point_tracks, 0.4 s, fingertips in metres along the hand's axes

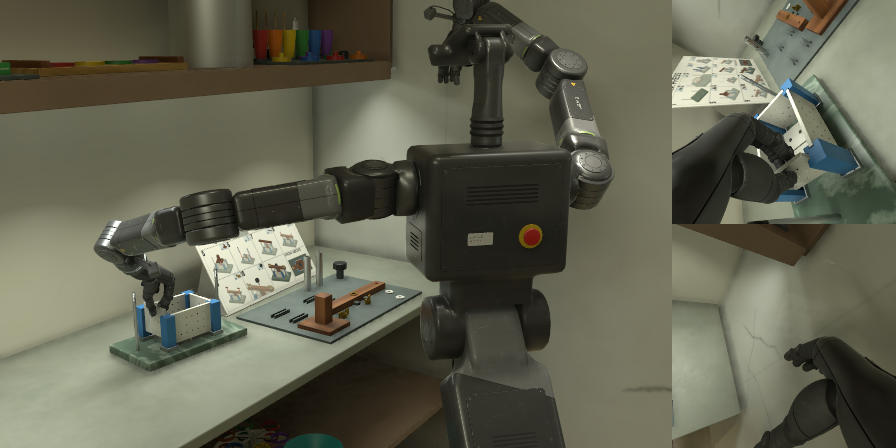R 304 -387 2019, 1 97 24, -18 -23 96, 96, tips 15 -12 123, 21 106 124, 4 106 125, -13 107 122, -28 104 102. L -405 194 1699, -15 90 41, -62 23 -75, 0, tips 15 -39 124, 25 -54 126, 7 -55 125, -10 -43 56, -22 -42 51. Base. Camera 1515, -1 -97 -24
0: (449.8, 32.5, 1.991)
1: (455.8, 79.8, 1.964)
2: (441.6, 77.7, 2.075)
3 thumb: (0.015, -0.012, 0.123)
4 index: (0.021, 0.106, 0.124)
5 middle: (0.004, 0.106, 0.125)
6 ring: (-0.013, 0.107, 0.122)
7 little: (-0.028, 0.104, 0.102)
10: (158.2, 262.0, 1.650)
11: (151.6, 310.2, 1.691)
12: (158.9, 307.3, 1.706)
13 thumb: (0.015, -0.039, 0.124)
14 index: (0.025, -0.054, 0.126)
15 middle: (0.007, -0.055, 0.125)
16 ring: (-0.010, -0.043, 0.056)
17 little: (-0.022, -0.042, 0.051)
base: (0.000, 0.000, 0.000)

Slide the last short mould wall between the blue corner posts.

0: (449.9, 32.5, 1.991)
1: (455.9, 79.8, 1.964)
2: (441.7, 77.7, 2.075)
10: (158.3, 267.3, 1.653)
11: (151.9, 315.3, 1.694)
12: (159.0, 312.4, 1.709)
13 thumb: (0.018, -0.060, 0.116)
14 index: (0.021, -0.044, 0.122)
15 middle: (0.005, -0.046, 0.121)
